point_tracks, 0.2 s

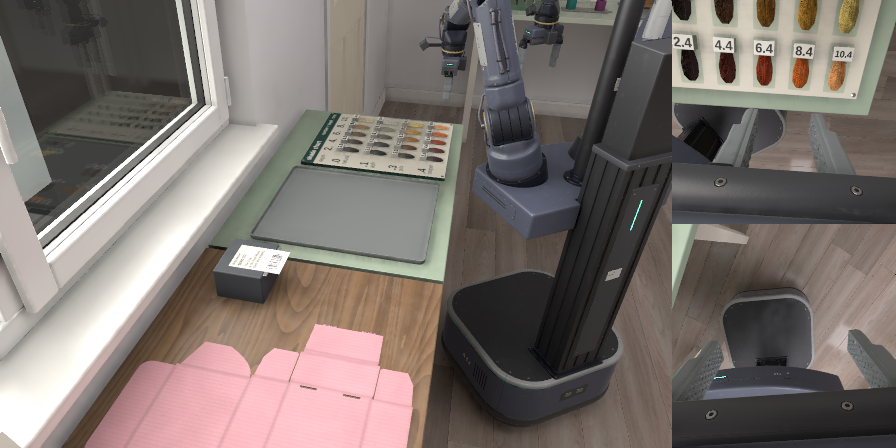R 629 -498 1703, 0 82 57, 94 -20 29, 110. L 349 -412 1697, 0 82 58, 26 -56 79, 44. Base. Camera 815, 0 -82 -58
0: (543.9, 24.8, 1.634)
1: (518.2, 66.7, 1.684)
2: (552.7, 61.7, 1.721)
10: (451.2, 53.0, 1.628)
11: (447.5, 87.6, 1.723)
12: (445.6, 95.1, 1.672)
base: (0.000, 0.000, 0.000)

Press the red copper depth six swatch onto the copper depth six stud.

0: (543.8, 24.8, 1.634)
1: (518.2, 66.7, 1.684)
2: (552.6, 61.7, 1.721)
10: (460.4, 44.3, 1.624)
11: (456.3, 79.5, 1.719)
12: (454.6, 86.8, 1.668)
